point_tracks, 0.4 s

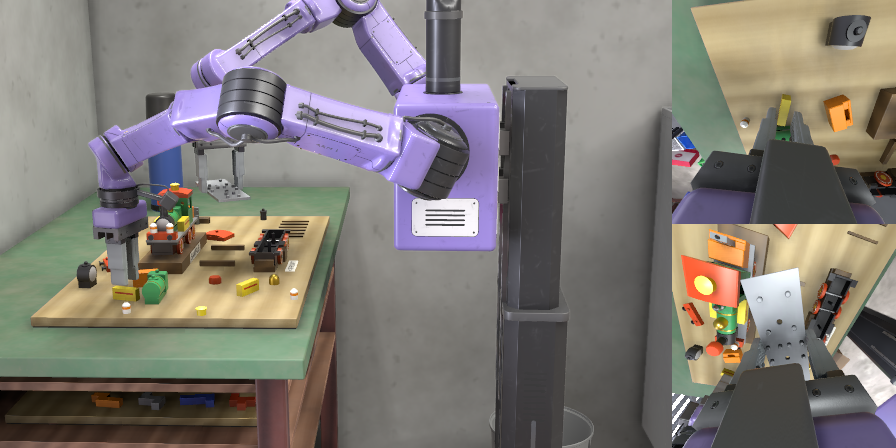R -221 -76 1822, 1 97 24, 93 -10 35, 59. L -359 87 1617, 2 97 24, 34 -23 91, 23. Base. Camera 526, -2 -97 -24
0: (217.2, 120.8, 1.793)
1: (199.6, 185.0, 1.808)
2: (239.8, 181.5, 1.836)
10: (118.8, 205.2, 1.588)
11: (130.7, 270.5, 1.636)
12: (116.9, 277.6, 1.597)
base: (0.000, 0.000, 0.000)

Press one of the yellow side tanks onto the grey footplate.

0: (245.0, 139.1, 1.809)
1: (229.3, 201.4, 1.834)
2: (265.2, 199.9, 1.842)
10: (118.9, 204.9, 1.588)
11: (130.7, 270.3, 1.637)
12: (117.0, 277.3, 1.597)
